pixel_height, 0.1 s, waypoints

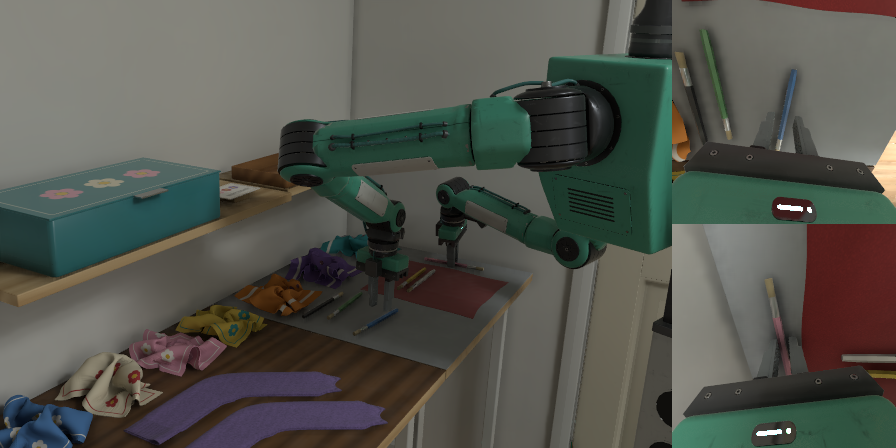R 343 674 1859, 9 98 16, -44 18 -88, 16. L 118 644 1486, 0 100 0, 79 0 -61, 28. Base. Camera 689, 1 30 96, 100 -3 0

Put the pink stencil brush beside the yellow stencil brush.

R452260015499498500497 L377310030500500500500 B500500500
